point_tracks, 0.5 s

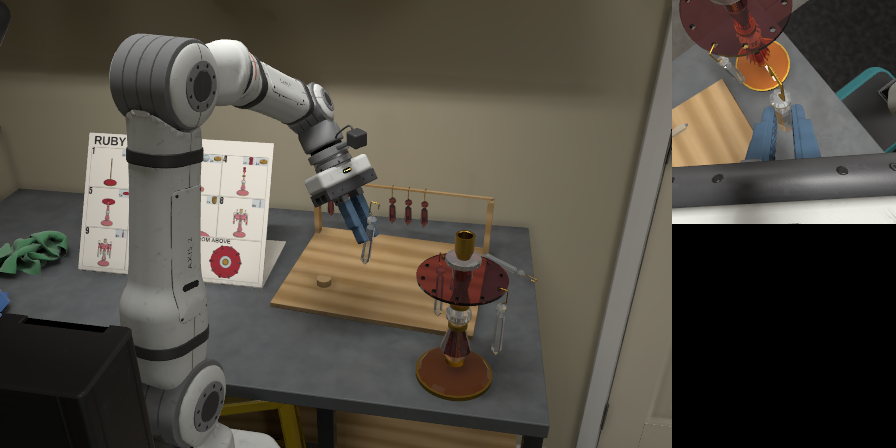R 49 15 1090, 42 90 5, -70 36 -61, 14. Camera 1607, -2 -87 -49
0: (334.0, 166.1, 1.084)
1: (371.7, 228.5, 1.100)
2: (357.9, 236.1, 1.080)

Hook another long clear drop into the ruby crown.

0: (340.3, 236.7, 1.062)
1: (390.1, 289.7, 1.080)
2: (385.6, 296.2, 1.064)
